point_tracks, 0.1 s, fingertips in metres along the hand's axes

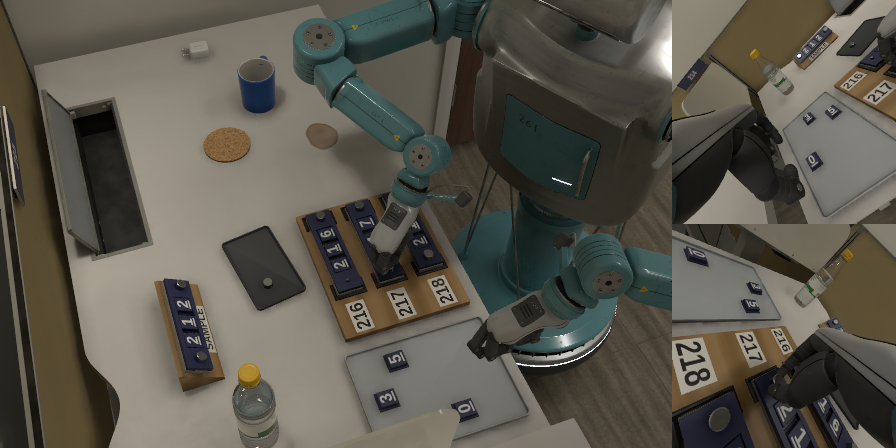R 97 73 1441, -1 62 79, -66 59 -47, 4, tips 15 33 124, 16 61 125, 7 44 63. L 254 192 1207, 0 62 79, 95 -25 20, 22, tips 16 -21 107, 16 -73 108, 7 -44 74. Base. Camera 1228, 0 -62 -79
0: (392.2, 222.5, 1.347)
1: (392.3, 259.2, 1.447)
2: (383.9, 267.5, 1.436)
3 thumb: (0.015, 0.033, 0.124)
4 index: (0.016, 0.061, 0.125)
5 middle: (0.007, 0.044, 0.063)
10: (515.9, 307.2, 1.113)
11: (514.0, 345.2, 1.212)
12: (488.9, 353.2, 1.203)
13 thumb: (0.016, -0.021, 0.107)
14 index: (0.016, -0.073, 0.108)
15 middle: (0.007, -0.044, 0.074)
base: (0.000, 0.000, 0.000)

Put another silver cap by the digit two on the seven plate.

0: (392.1, 222.5, 1.347)
1: (391.5, 260.0, 1.446)
2: (384.6, 266.7, 1.437)
3 thumb: (0.016, 0.039, 0.122)
4 index: (0.016, 0.054, 0.123)
5 middle: (0.007, 0.045, 0.063)
10: (515.8, 307.2, 1.113)
11: (513.9, 345.3, 1.212)
12: (488.8, 353.3, 1.203)
14 index: (0.016, -0.072, 0.108)
15 middle: (0.007, -0.044, 0.073)
